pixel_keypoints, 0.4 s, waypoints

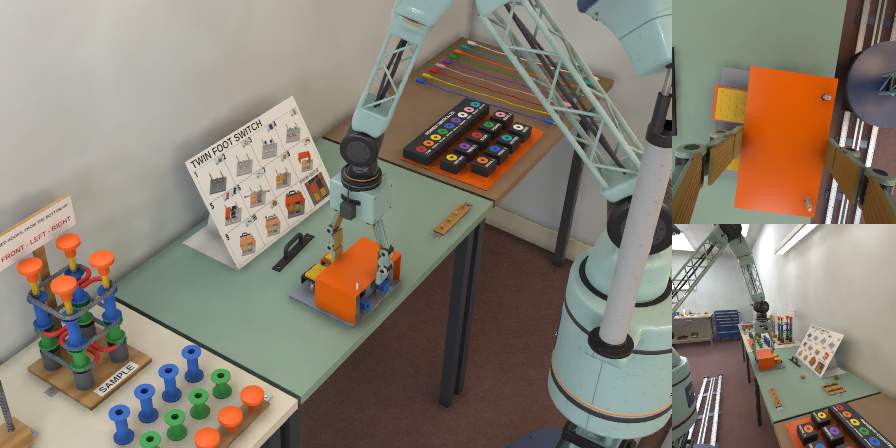R 54 96 2149, -1 80 59, 82 35 -46, 112. Base. Camera 1443, 1 -81 -59

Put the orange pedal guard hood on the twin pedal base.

R523498500497542501547577499 B500500500
